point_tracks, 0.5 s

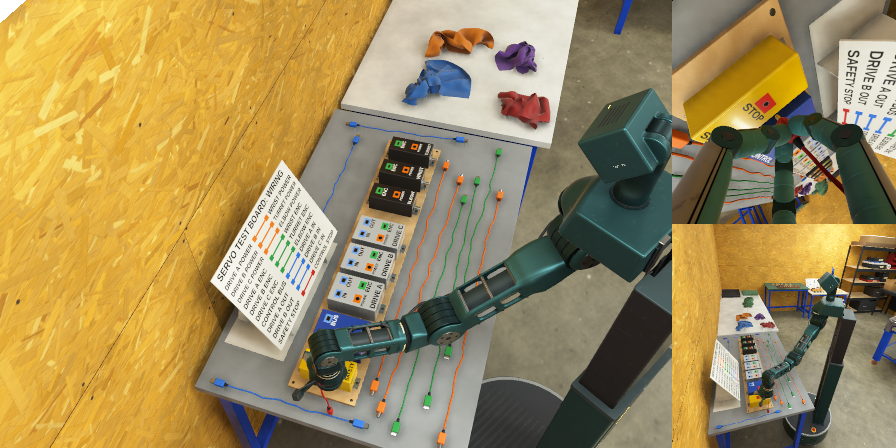R -31 336 1568, -9 1 100, -18 -98 -1, 2, tips 0 -1 147, 12 7 152, -12 7 152. Base. Camera 1556, -5 -62 -78
0: (326.4, 367.9, 1.448)
1: (323.4, 361.6, 1.568)
2: (321.8, 352.9, 1.567)
3: (0.000, -0.001, 0.147)
4: (0.012, 0.007, 0.152)
5: (-0.012, 0.007, 0.152)
base: (0.000, 0.000, 0.000)

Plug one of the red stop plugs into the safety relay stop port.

0: (326.4, 367.9, 1.448)
1: (323.5, 362.2, 1.568)
2: (321.7, 352.4, 1.567)
3: (0.000, 0.004, 0.143)
4: (-0.012, -0.007, 0.136)
5: (0.012, -0.007, 0.136)
